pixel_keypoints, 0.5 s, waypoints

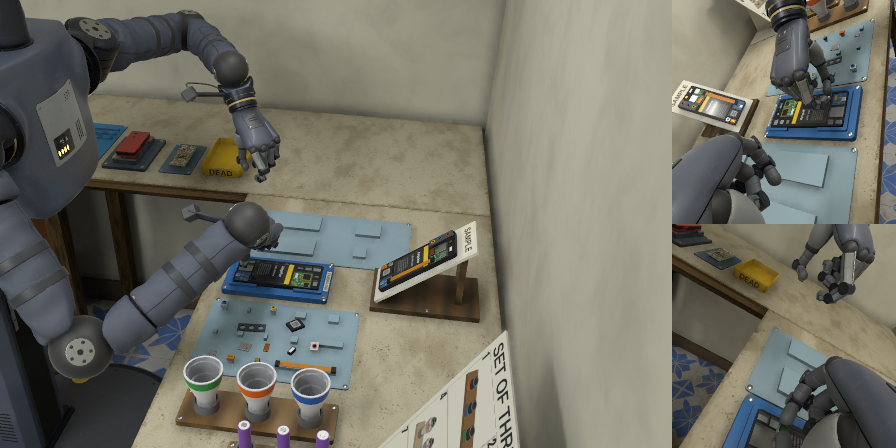R -168 63 1343, -16 70 70, 19 -67 72, 0, tips 18 35 106, 19 56 108, 7 45 63, -10 43 56, -22 42 51. L -172 -97 1451, -3 83 55, -57 -47 68, 23, tips 16 -20 107, 17 -73 108, 6 -43 74, -10 -40 66, -22 -39 59. Base. Camera 1644, 3 -83 -55

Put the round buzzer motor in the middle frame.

R421483524415550525418542522t501505498i501496499m500500500r500500501l501500500 L414349500410421501422436499t500500500i500500499m500500500r500500500l501500499 B500500500
